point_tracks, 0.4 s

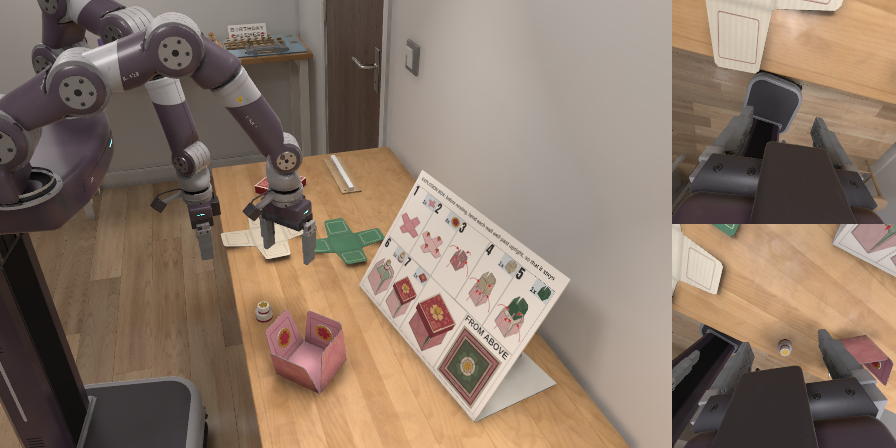R -100 53 1204, 0 84 54, 84 29 -45, 94. L -311 46 1349, 1 84 54, 31 51 -80, 84. Base. Camera 835, -1 -84 -55
0: (285.1, 199.0, 1.139)
1: (266.6, 239.8, 1.230)
2: (309.9, 256.6, 1.179)
10: (196.7, 198.5, 1.284)
11: (206.7, 254.5, 1.308)
12: (201.0, 230.8, 1.391)
base: (0.000, 0.000, 0.000)

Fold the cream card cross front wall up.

0: (285.2, 198.0, 1.142)
1: (266.7, 238.9, 1.233)
2: (309.9, 255.5, 1.181)
10: (197.0, 197.9, 1.287)
11: (207.0, 253.8, 1.310)
12: (201.3, 230.3, 1.393)
base: (0.028, 0.088, -0.009)
